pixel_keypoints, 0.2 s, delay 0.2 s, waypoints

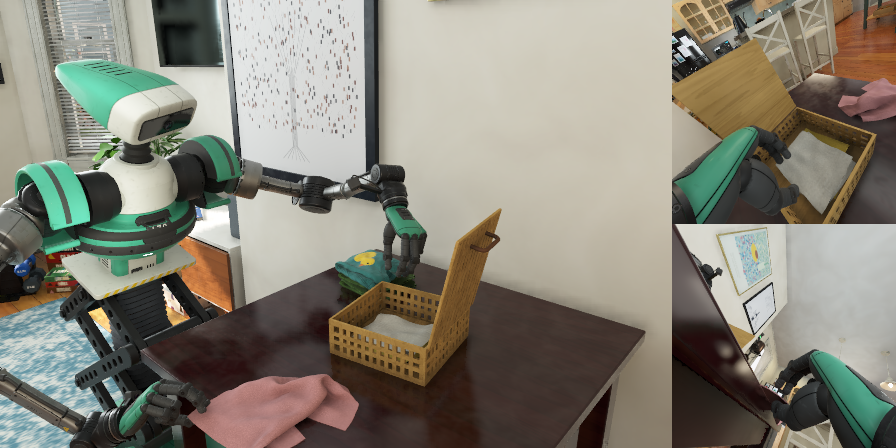R -243 334 934, 97 23 -10, 19 -93 -33, 16, tips 15 31 124, 23 62 125, 6 61 125, -10 40 66, -22 39 60. L 132 97 1162, -14 98 16, -49 -21 85, 36, tips 15 -21 124, 24 -72 125, 7 -72 125, -10 -40 66, -22 -39 60. Camera 1352, -3 -95 -32

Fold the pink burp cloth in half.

R302750505362787501365772505t500506500i500494500m500492500r500499500l500500499 L567485500550558502567570498t500500500i501500501r500499500l500500500
